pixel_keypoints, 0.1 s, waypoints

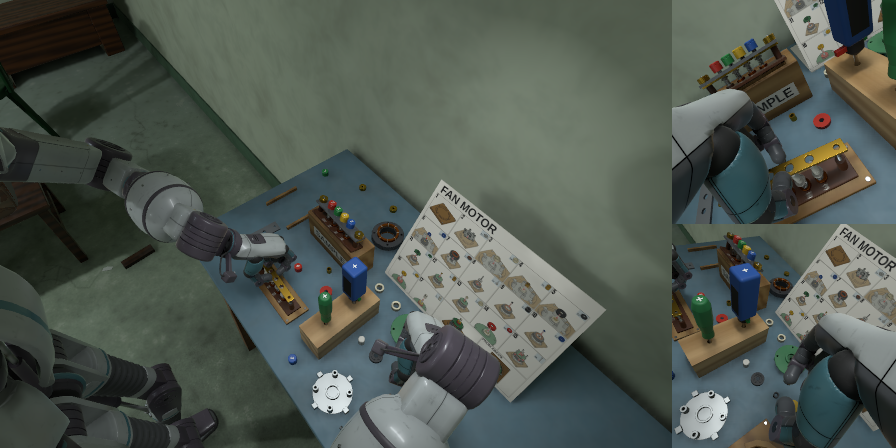R 116 257 811, -27 67 69, 32 -61 72, 8, tips 24 38 133, 26 78 136, 9 54 92. L -152 129 1078, 7 66 74, -80 48 -35, 4, tips 24 -40 133, 27 -73 135, 9 -56 79. Base. Camera 999, -2 -62 -79

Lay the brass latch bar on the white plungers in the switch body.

R586654500558714497562692502t500499500i501499500m500500499 L427530510435580507441575505t501493497i501507496m500500500 B500500500
